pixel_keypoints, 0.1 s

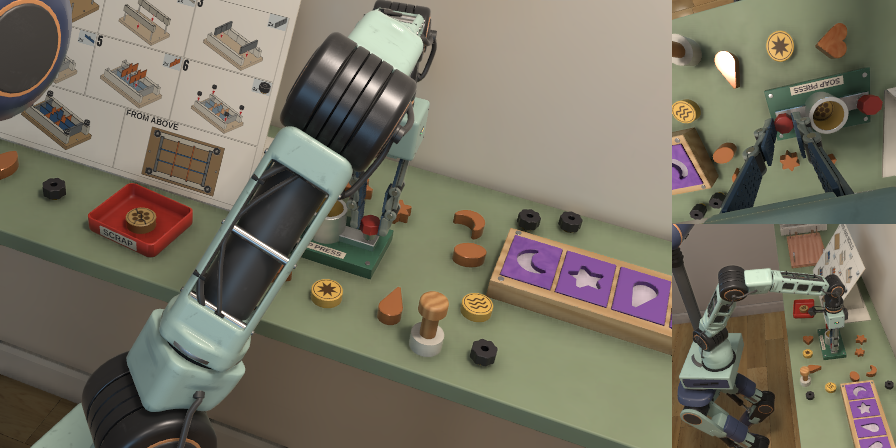R 49 -12 1298, -9 77 63, -94 -27 19, 27. Camera 1794, 9 -78 -62

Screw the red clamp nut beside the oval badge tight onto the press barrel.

R545378500541489501528482499
